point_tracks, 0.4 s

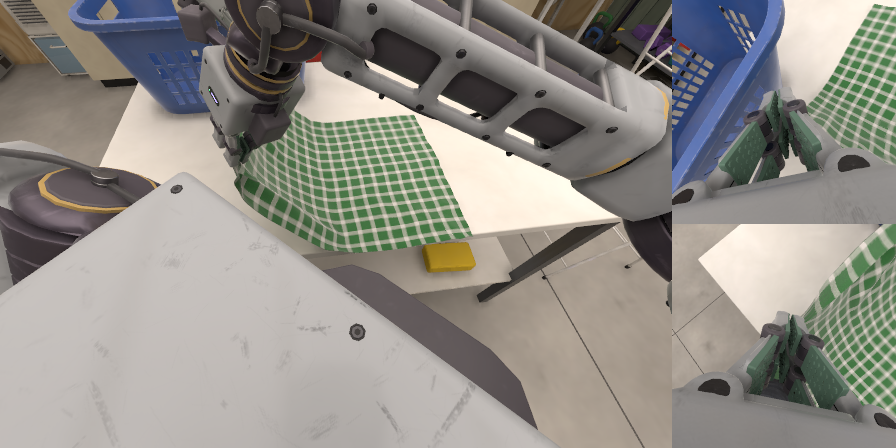R -144 -110 370, -50 23 83, 71 -43 55, 2. L -195 -417 565, 33 -5 94, 80 54 -25, 2. Camera 531, 0 -53 -85
0: (252.1, 86.8, 0.269)
1: (223.5, 145.6, 0.364)
2: (238.2, 141.3, 0.376)
10: (196.6, -19.8, 0.451)
11: (246.8, 27.8, 0.562)
12: (239.3, 24.1, 0.567)

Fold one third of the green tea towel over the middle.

0: (243.9, 127.8, 0.310)
1: (217.6, 171.8, 0.401)
2: (229.9, 167.9, 0.413)
10: (195.8, 11.8, 0.487)
11: (241.0, 52.5, 0.600)
12: (234.4, 48.8, 0.604)
